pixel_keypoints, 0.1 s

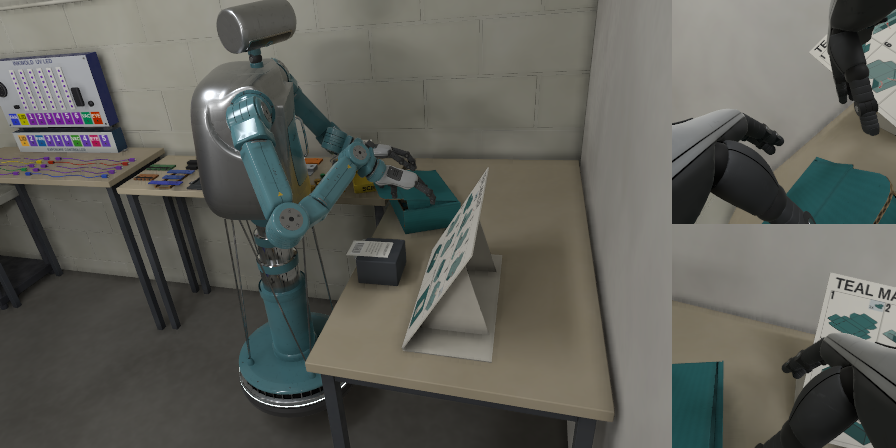R 221 -79 1479, 41 53 74, 85 8 -52, 96, tips 15 -12 123, 21 101 126, 4 106 125. L 185 -147 1588, 59 76 25, -75 42 50, 96, tips 15 11 123, 21 -106 124, 4 -106 125. Base. Camera 811, -12 -87 -47

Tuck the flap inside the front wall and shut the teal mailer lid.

R570411499558453495598455504t500499500i500504498m500500500 L537392508543452508574427508t501503498i500500500m500499499 B500500500
